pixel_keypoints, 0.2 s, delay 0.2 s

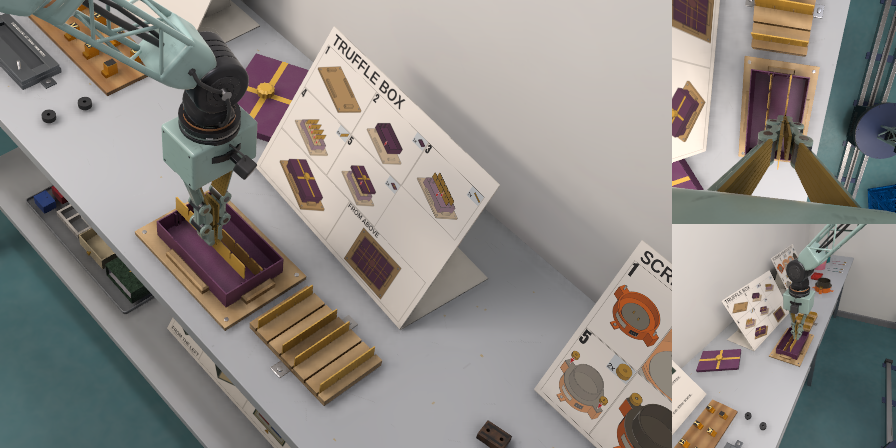R -203 8 1803, -8 64 76, -75 46 -47, 1. Camera 1491, 8 -64 -77

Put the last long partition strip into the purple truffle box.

R374436503378507503370514504
